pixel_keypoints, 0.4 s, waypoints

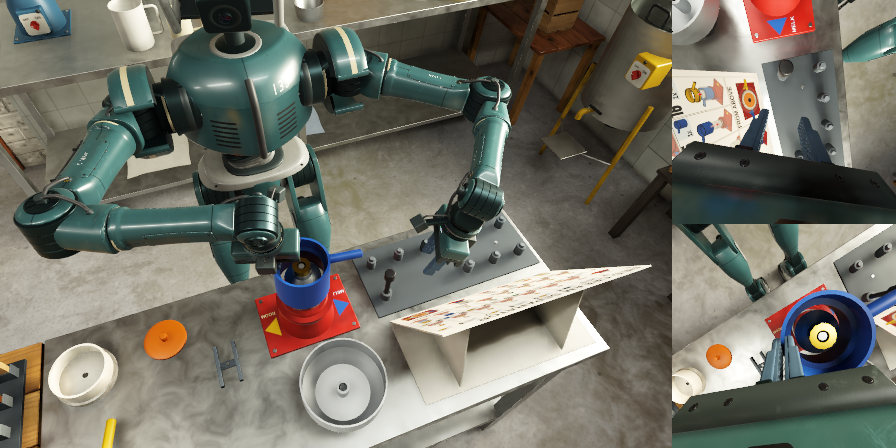R -120 74 825, -2 38 92, 100 -3 3, 5. L 196 74 909, -25 56 79, 8 -80 59, 42. Base. Camera 926, 1 -60 -80

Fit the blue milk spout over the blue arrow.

R432549551435576545445575544 L618504500 B500500500
